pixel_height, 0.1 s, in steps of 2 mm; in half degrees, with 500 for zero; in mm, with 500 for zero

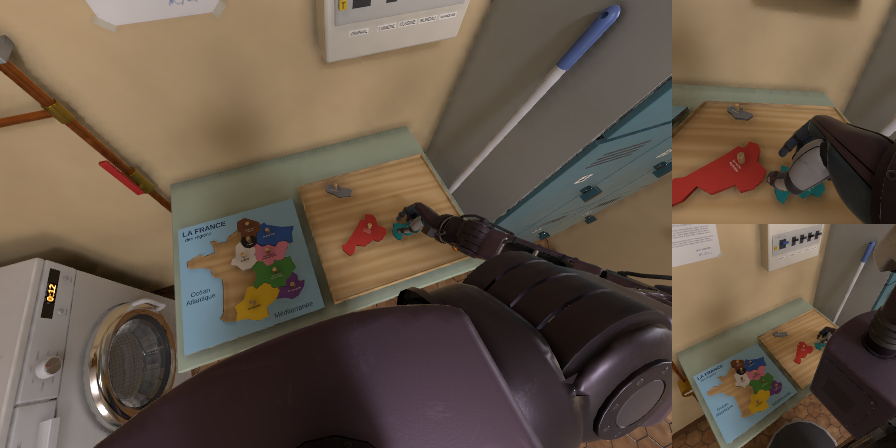R 169 591 302, -56 83 4, 8 0 100, 13, tips 12 22 105, 13 57 106, 5 36 62, -8 34 56, -18 32 50. Camera 1546, 0 89 45, 100 0 0

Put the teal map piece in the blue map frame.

R415221474500518499501t500500500i500500500m500500500r500500500l500500500
